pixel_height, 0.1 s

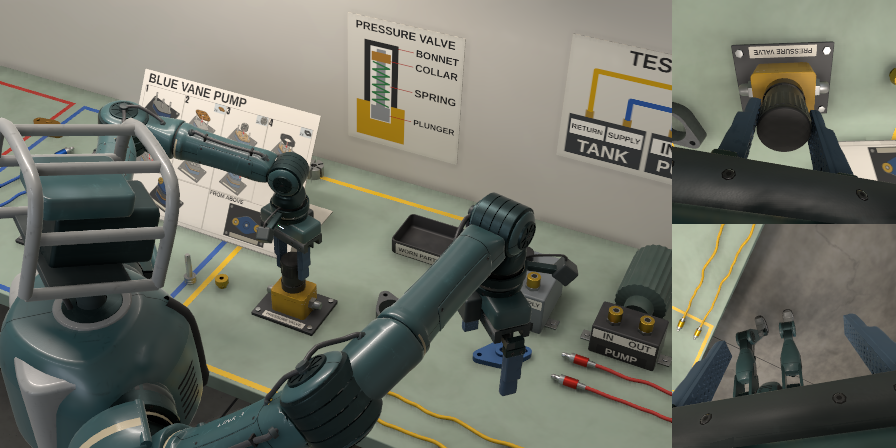R 183 961 966, 0 100 0, 29 0 -96, 110. L -97 1256 1493, 0 100 0, -73 0 68, 45. Base. Camera 1363, -1 61 79, 100 1 0

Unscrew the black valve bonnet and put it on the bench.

R488352402 L291266106500502500490 B500500500
